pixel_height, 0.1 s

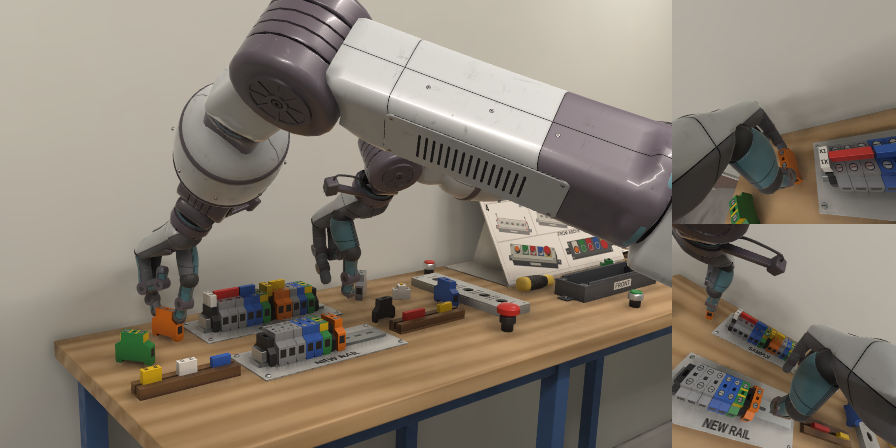R 6 343 1202, 0 100 5, -50 -4 87, 31, tips 21 21 153, 22 91 154, 9 55 82. L -274 399 1204, -3 100 2, 86 3 -52, 19, tips 21 -29 153, 23 -81 154, 9 -55 79. Camera 451, 0 20 98, 100 -2 0

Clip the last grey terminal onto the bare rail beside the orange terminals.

R343266112499519501511t501493500i500508500m500499509 L165307050500500500485t502483496i503517495m500500500
